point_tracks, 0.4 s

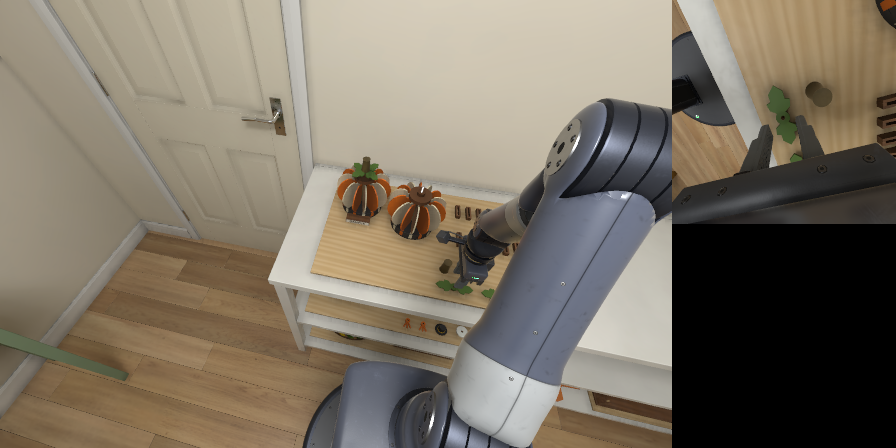R 333 145 771, 0 61 79, 21 -78 60, 33. Base. Camera 1589, 0 -62 -79
0: (475.0, 253.3, 0.676)
1: (458.4, 285.4, 0.755)
2: (457.4, 268.1, 0.786)
base: (0.000, 0.000, 0.000)

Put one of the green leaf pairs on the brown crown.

0: (474.0, 256.4, 0.684)
1: (457.6, 288.0, 0.763)
2: (456.9, 270.8, 0.794)
